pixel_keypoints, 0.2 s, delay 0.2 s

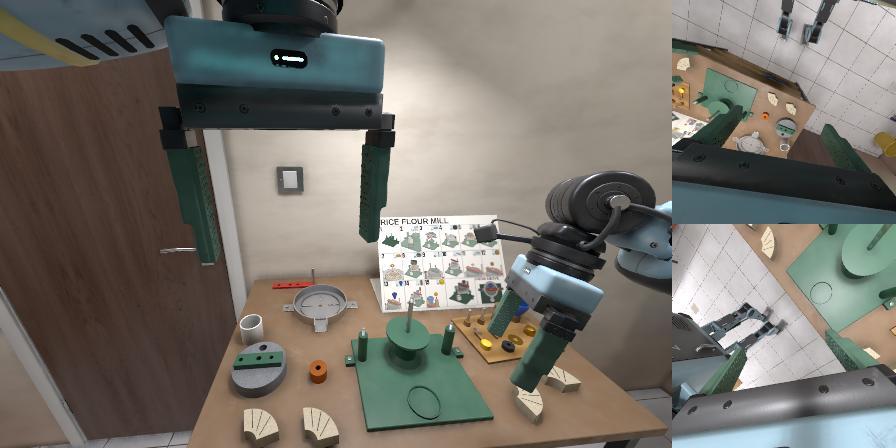R 234 168 325, -33 92 20, 36 -7 93, 110. L -31 7 183, 0 94 35, -96 10 -26, 110. Base. Head -16 20. Camera 519, 0 -94 -34

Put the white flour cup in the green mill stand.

R681575534643729581649659520 L447229497
